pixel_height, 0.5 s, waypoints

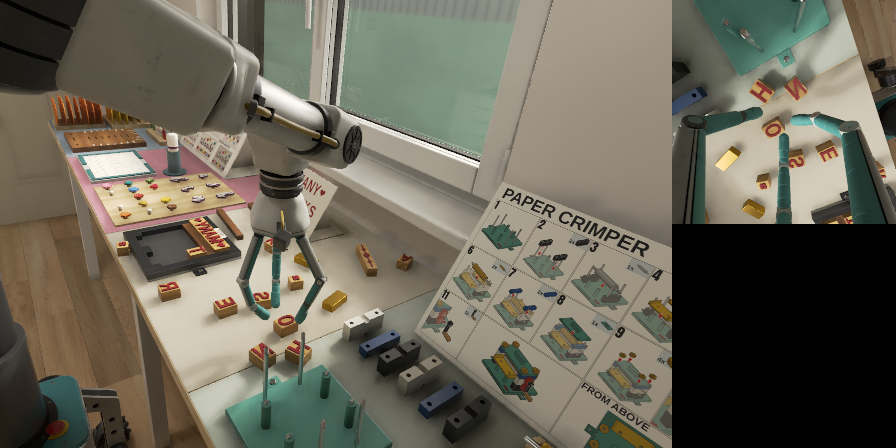R -56 429 551, 0 100 0, -93 -1 37, 37, tips 0 -40 200, 15 9 200, -15 9 200. Base. Camera 495, 4 44 90, 100 -9 0

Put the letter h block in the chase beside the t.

R290328050499515499499t500500500i499500500m501500500 B500500500
